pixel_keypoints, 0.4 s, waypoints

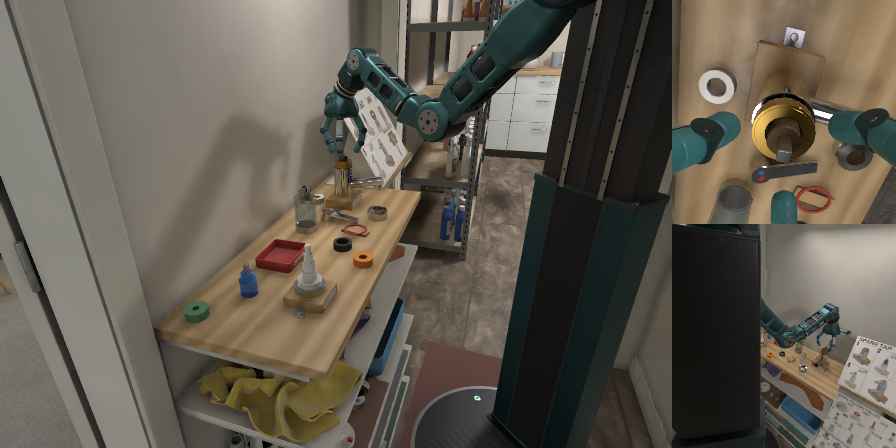R 20 -209 1182, 4 91 42, 79 23 -56, 64, tips 0 -40 153, 35 20 153, -35 20 152. Base. Camera 1381, -3 -90 -43

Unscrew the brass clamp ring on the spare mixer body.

R505340511493399513519407509t500500500i500500500m500501500 B500500500
